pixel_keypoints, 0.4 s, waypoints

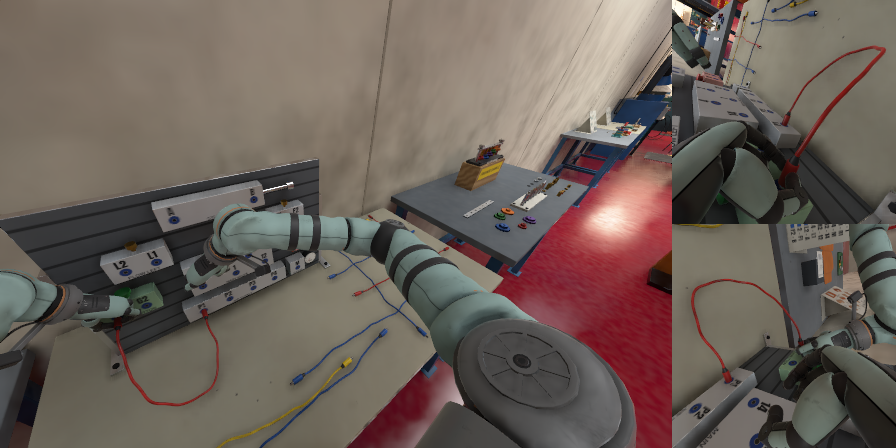R -285 123 512, -28 34 90, -79 45 -42, 12, tips 15 22 90, 14 57 91, 5 36 62. L -473 214 489, -37 63 68, -81 13 -57, 2, tips 18 -28 91, 16 -48 92, 5 -37 53. Base. Head -38 31. Camera 637, 5 -82 -57

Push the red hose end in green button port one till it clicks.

R361566503384572505367585499t500501500i500499500m500500500 L266613499275648496293641504t500504500i500497500m500500501 B500500500
